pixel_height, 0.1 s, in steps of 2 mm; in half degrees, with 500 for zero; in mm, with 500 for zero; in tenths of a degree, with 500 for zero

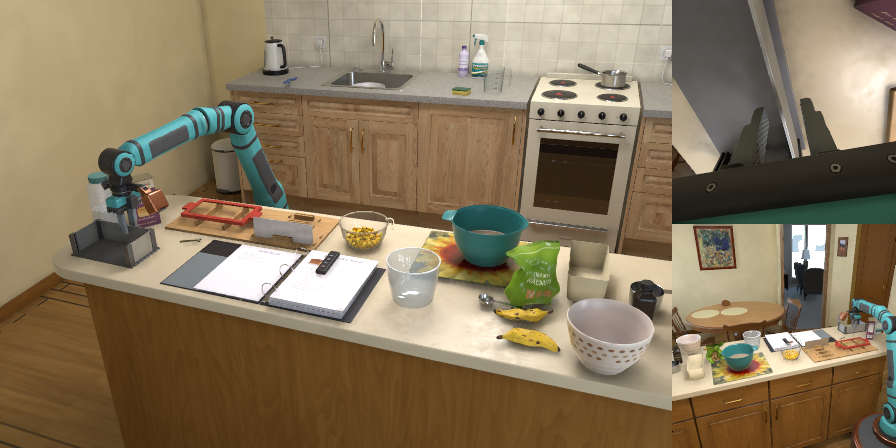R -705 876 1826, 0 100 0, 41 0 91, 34. Base. Camera 1851, -2 44 90, 100 4 0

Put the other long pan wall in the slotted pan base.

R135215509500500500500 B500500500
